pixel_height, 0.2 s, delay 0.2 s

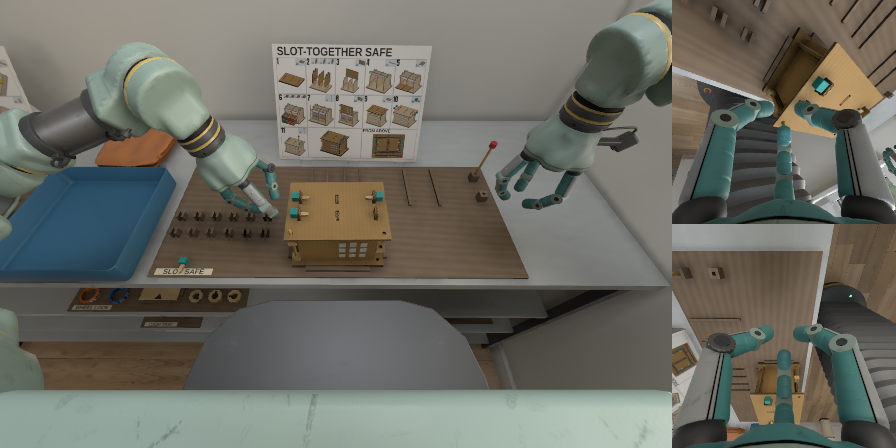R 335 363 325, 0 100 0, -50 0 -86, 27, tips 0 -22 146, 18 11 146, -19 11 146. L -131 387 321, 36 93 2, 41 -17 90, 29, tips 0 23 147, 19 -11 147, -20 -11 147. Base. Head 0 54. Camera 560, 0 82 58, 100 0 0

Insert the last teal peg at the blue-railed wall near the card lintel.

R518192197500500500501t500500500i500500500m500500500 L207210172496482520499i500500500m500500500 B500500500
